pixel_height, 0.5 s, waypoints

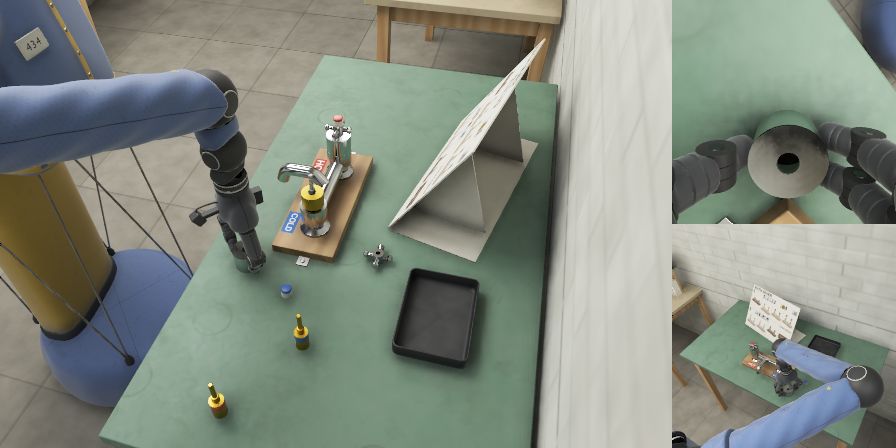R -205 864 757, 0 100 0, -47 0 88, 43, tips 0 -33 176, 15 34 178, -15 33 177. Base. Camera 894, -3 72 69, 100 3 0

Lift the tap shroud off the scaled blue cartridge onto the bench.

R246252031500502499505t500497500i500503500m500503500 B500500500
